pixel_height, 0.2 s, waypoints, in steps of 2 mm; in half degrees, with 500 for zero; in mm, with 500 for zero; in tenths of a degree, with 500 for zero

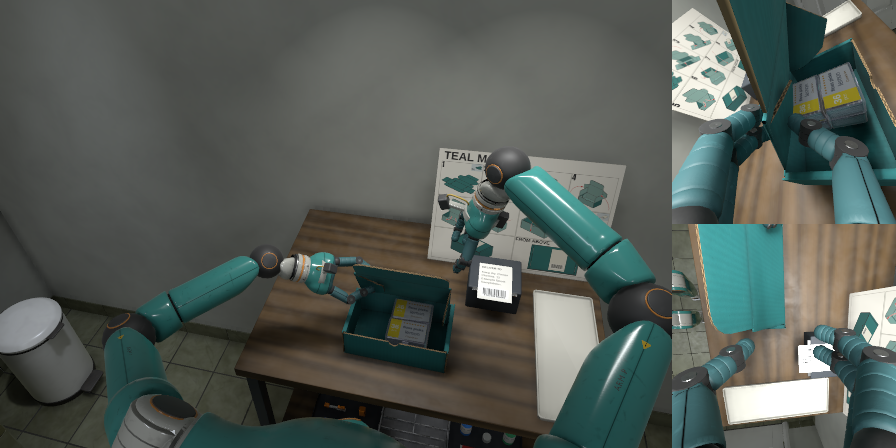R 208 730 745, -21 96 16, 25 -11 96, 59, tips 0 -39 145, 12 38 147, -12 38 146. L 26 850 778, 91 41 6, -20 57 -80, 6, tips 0 12 145, 12 -12 146, -12 -11 146. Base. Camera 1791, -4 65 76, 100 6 0

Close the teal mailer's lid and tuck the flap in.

R433250529499502501501t500500500i500500500m500500500 L368283470500500500499t500501500i500502499m500500500 B500500500
